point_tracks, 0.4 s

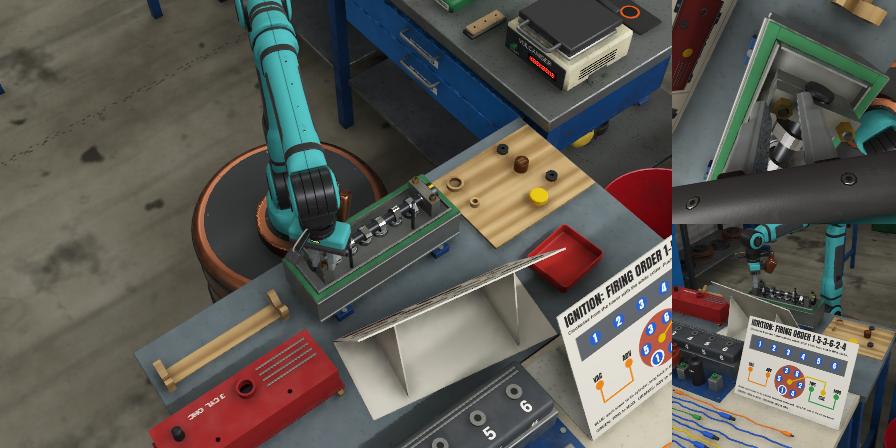R -24 75 1662, 7 58 81, -95 -21 23, 23. Camera 1553, -7 -58 -81
0: (317.7, 226.0, 1.565)
1: (333.3, 263.1, 1.657)
2: (312.9, 258.3, 1.667)

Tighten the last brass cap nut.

0: (317.8, 226.3, 1.564)
1: (327.8, 262.0, 1.660)
2: (318.3, 259.8, 1.664)
